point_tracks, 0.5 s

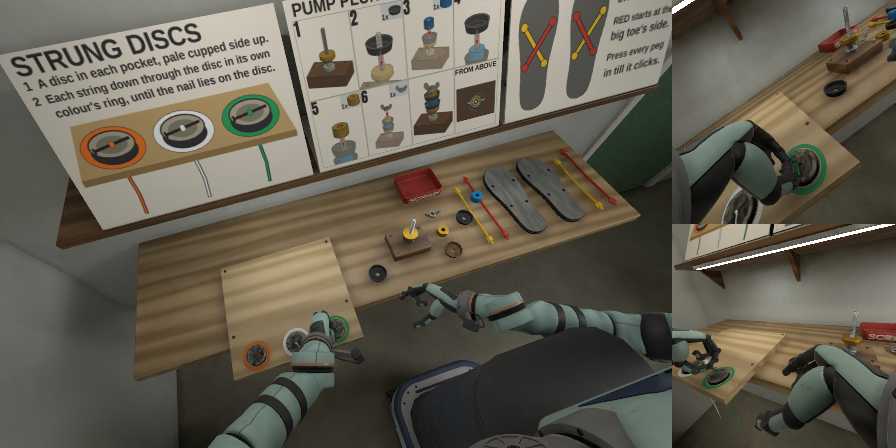R 174 201 741, -68 60 42, -36 -78 52, 39, tips 13 4 105, 12 75 105, 5 37 62. L -11 255 761, 28 45 85, 31 79 -52, 0, tips 15 -33 90, 16 -42 92, 6 -37 56. Base. Camera 802, -4 -54 -84
0: (452.2, 282.4, 0.690)
1: (415.4, 320.7, 0.725)
2: (403.3, 297.6, 0.756)
3: (0.013, 0.004, 0.105)
4: (0.012, 0.075, 0.105)
5: (0.005, 0.037, 0.062)
10: (313.8, 319.6, 0.659)
11: (331.9, 333.2, 0.755)
12: (329.4, 325.1, 0.766)
13: (0.015, -0.033, 0.090)
14: (0.016, -0.042, 0.092)
15: (0.006, -0.037, 0.056)
base: (0.000, 0.000, 0.000)

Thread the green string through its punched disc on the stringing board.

0: (452.2, 282.5, 0.690)
1: (415.5, 320.8, 0.725)
2: (403.3, 297.7, 0.756)
4: (0.013, 0.075, 0.105)
5: (0.005, 0.036, 0.062)
10: (314.6, 321.6, 0.668)
11: (332.4, 335.0, 0.764)
12: (329.9, 326.8, 0.775)
13: (0.016, -0.035, 0.089)
14: (0.017, -0.039, 0.090)
